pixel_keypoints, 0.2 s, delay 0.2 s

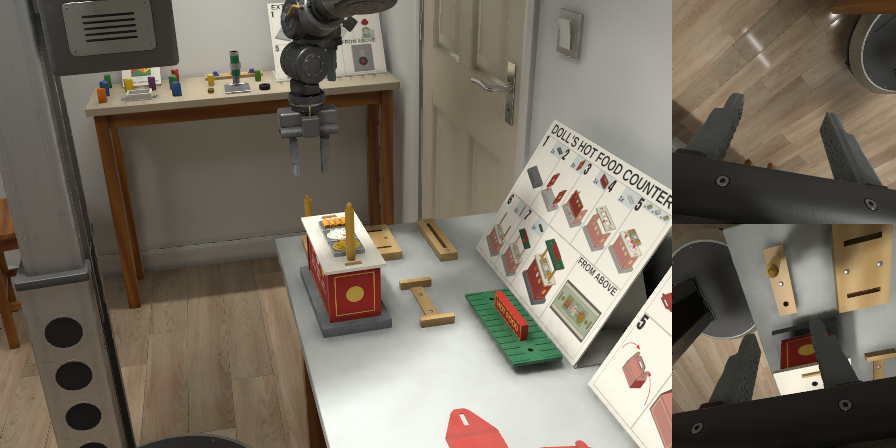R -50 -109 1430, 4 91 42, 98 -11 15, 45. L -36 -342 1721, 4 91 42, -65 34 -68, 68. Base. Camera 691, -4 -91 -42

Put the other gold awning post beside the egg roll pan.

R466351540455438540486433539 L481206500 B500500500
